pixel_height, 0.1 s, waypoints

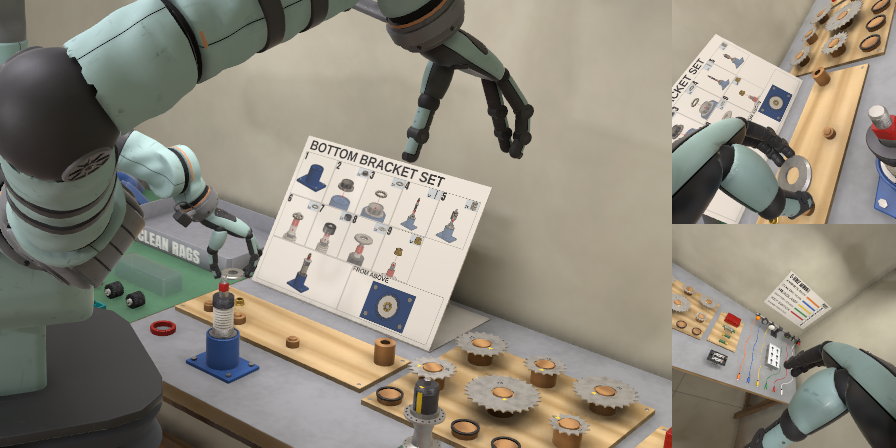R 124 270 942, 0 100 0, 91 0 41, 81, tips 13 -10 103, 18 89 104, 3 90 105. L -135 726 1723, 1 100 0, -95 1 -32, 37, tips 13 -14 104, 21 -63 105, 6 -64 105. Base. Camera 858, 2 35 94, 100 -5 0

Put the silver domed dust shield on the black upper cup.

R462146588500500500500 L227259172500520502485t501494500i499505499m500501500 B500500500
